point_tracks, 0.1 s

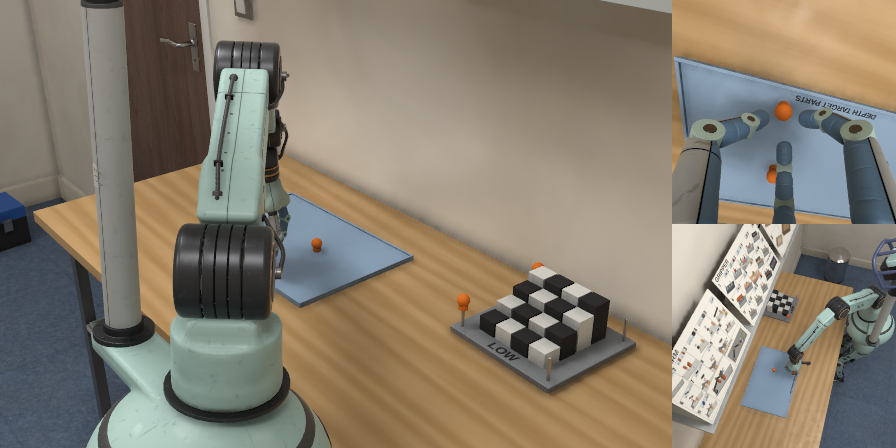R -137 43 1795, 3 90 43, -39 -39 84, 35, tips 0 -26 147, 22 13 146, -22 13 146. Base. Camera 897, -3 -90 -44
0: (264.5, 190.3, 1.743)
1: (272.5, 249.8, 1.772)
2: (263.8, 238.8, 1.818)
3: (0.000, -0.026, 0.147)
4: (0.022, 0.013, 0.146)
5: (-0.022, 0.013, 0.146)
base: (0.000, 0.000, 0.000)

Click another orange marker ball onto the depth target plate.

0: (265.3, 195.0, 1.747)
1: (273.2, 254.3, 1.776)
2: (264.5, 243.1, 1.822)
3: (0.000, -0.026, 0.146)
